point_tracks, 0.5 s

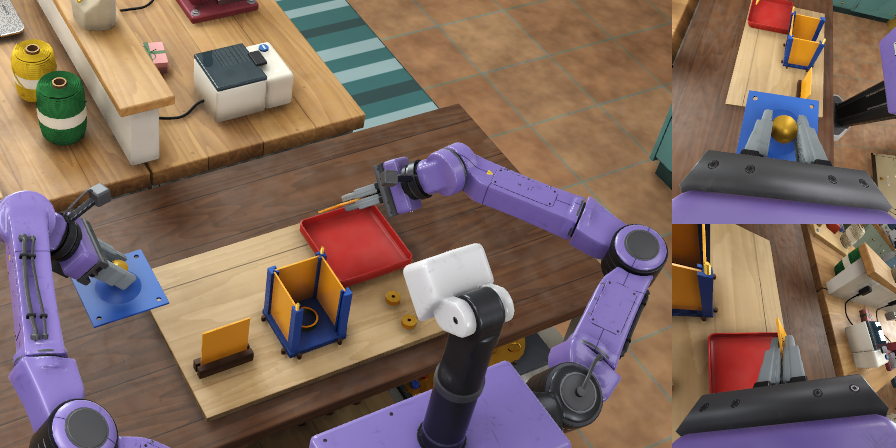R 29 -41 2025, -82 25 52, -29 -96 1, 7. L -334 71 1730, 50 37 79, 44 68 -59, 33. Camera 1566, 10 -69 -71
0: (407.8, 182.3, 1.962)
1: (353.5, 207.4, 2.024)
2: (349.2, 193.4, 2.025)
10: (65.7, 241.4, 1.636)
11: (124.5, 281.3, 1.714)
12: (113.4, 257.2, 1.746)

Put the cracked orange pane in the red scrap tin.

0: (409.3, 191.4, 2.005)
1: (354.5, 208.7, 2.070)
2: (351.7, 198.2, 2.068)
10: (65.6, 241.4, 1.635)
11: (122.6, 277.1, 1.719)
12: (115.2, 261.1, 1.740)
